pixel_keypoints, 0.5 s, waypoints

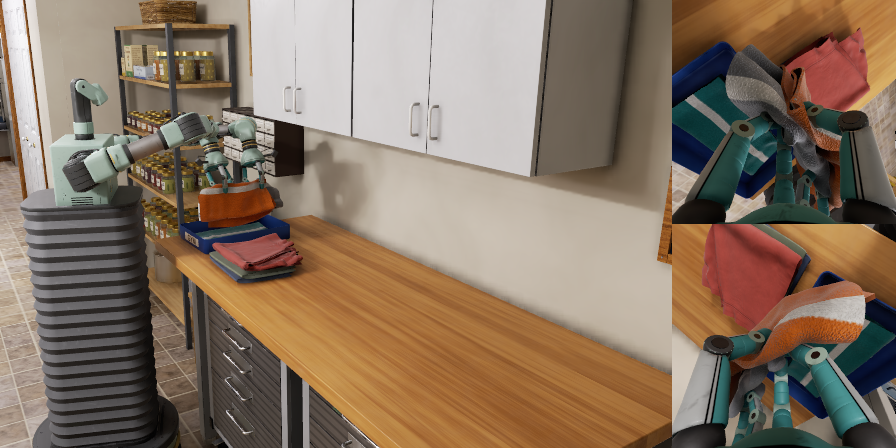R -421 -122 2362, 27 96 -5, -47 18 87, 21, tips 0 -22 145, -5 -1 143, -26 10 146. L -298 -141 2429, 22 97 -9, 49 -19 -85, 13, tips 0 28 147, 2 -5 145, -8 -5 143. Base. Camera 765, 1 -96 -28

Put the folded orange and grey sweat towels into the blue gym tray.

R379404500388449502387451497t500519491i482487482m526490487 L416399500424443502422445498t500476489i478517480m519511486 B488529501
